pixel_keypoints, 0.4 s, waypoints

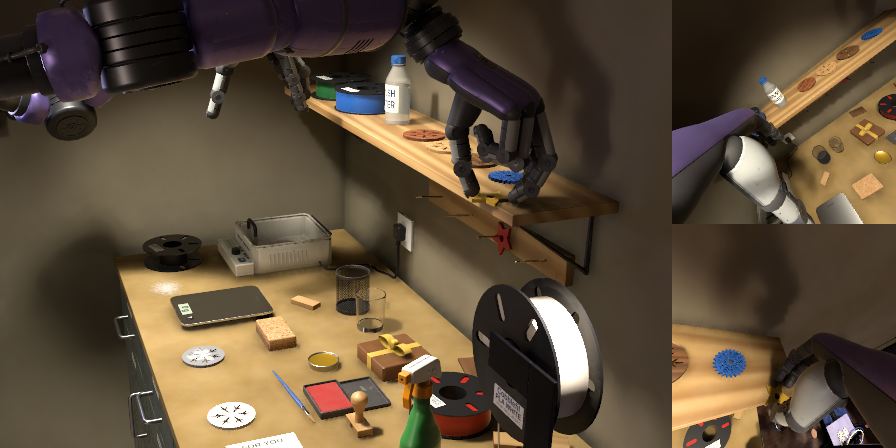R 258 -63 1385, 1 94 33, 94 11 -33, 48, tips 27 44 217, 42 119 220, 11 118 219, -17 70 116, -37 68 105. L -171 -259 1878, 0 94 33, -94 11 -33, 168, tips 26 18 216, 37 -182 218, 7 -183 219, -22 -184 213, -49 -181 180. Camera 873, 0 -94 -33

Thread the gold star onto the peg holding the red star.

R661334501640440499673445503t499506500i500489499m500492500r500500500l500500500 L420240500i500500500m500500500
